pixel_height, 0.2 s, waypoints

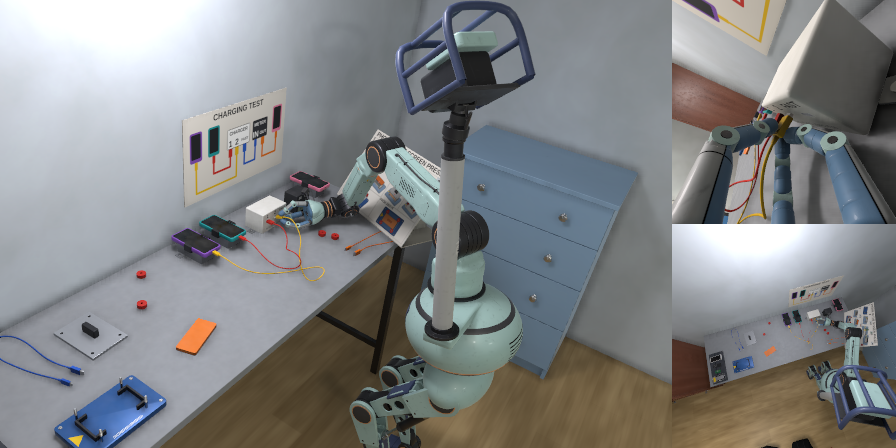R -70 1026 1716, -91 7 -42, 7 100 2, 8, tips 0 -16 147, 2 7 143, -11 4 145. Base. Camera 1072, 6 51 86, 99 -11 0

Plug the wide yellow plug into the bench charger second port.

R286217047500500500510t500495499i509503502m496503500
